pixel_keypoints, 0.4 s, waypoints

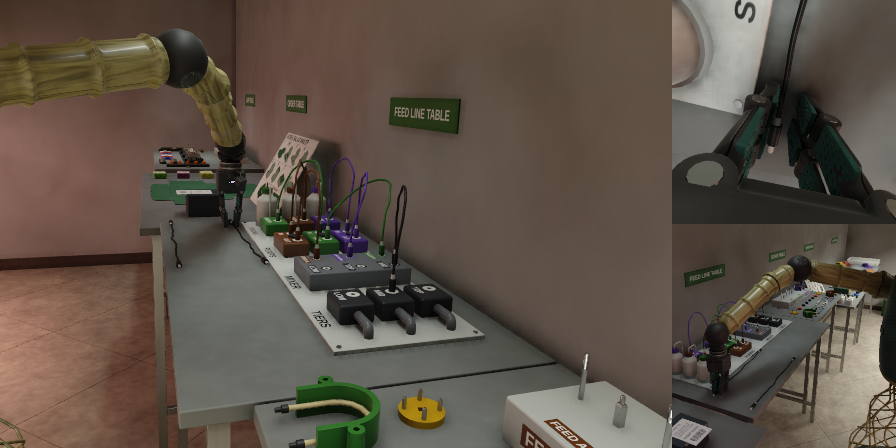R -313 -12 1638, -4 98 22, -95 3 -30, 20. Camera 378, 4 -97 -22

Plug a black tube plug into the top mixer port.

R395434500399493499390494501
